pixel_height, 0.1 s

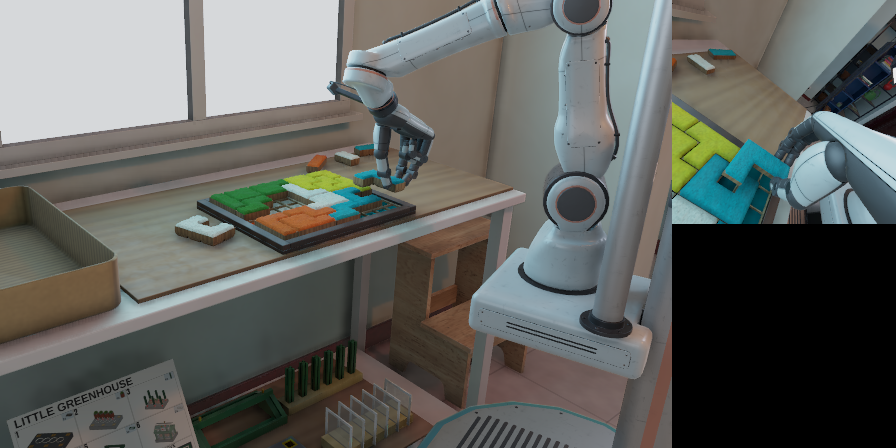R 154 480 1501, 0 100 1, 73 -1 68, 28, tips 21 43 176, 34 92 178, 9 92 177, -14 60 80, -31 60 73. Base. Camera 570, 2 37 93, 100 -4 0

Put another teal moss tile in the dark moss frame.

R394181082499503499485t503519495i498489497m499490496r500500500l501500500 B500500500
